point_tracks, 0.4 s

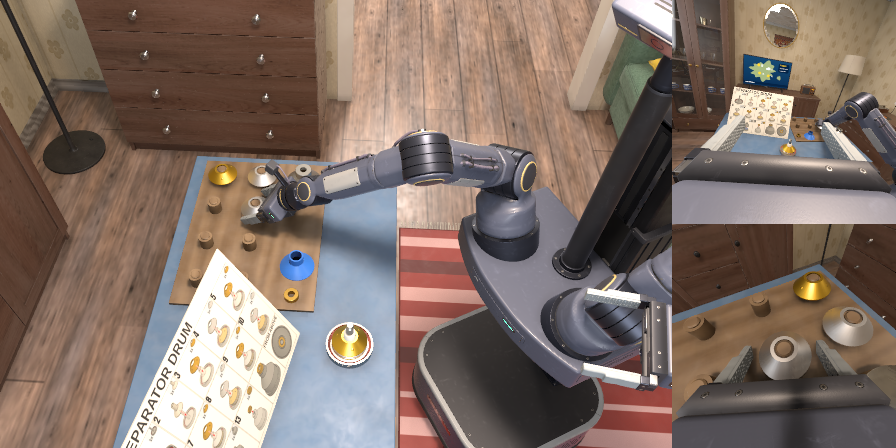R -199 -45 1547, -69 14 71, 43 -71 55, 91. L 372 156 898, -96 -16 22, 26 -81 53, 110. Base. Camera 1213, 0 -62 -78
0: (285.9, 196.9, 1.462)
1: (244.1, 220.5, 1.516)
2: (266.5, 189.8, 1.578)
10: (681.3, 347.5, 0.872)
11: (593.1, 291.7, 0.933)
12: (589.7, 372.2, 0.864)
base: (0.000, 0.000, 0.000)

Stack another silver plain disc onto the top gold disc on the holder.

0: (285.6, 196.8, 1.462)
1: (246.7, 216.5, 1.524)
2: (263.7, 193.3, 1.571)
10: (681.2, 347.4, 0.872)
11: (593.1, 291.5, 0.933)
12: (589.6, 372.1, 0.864)
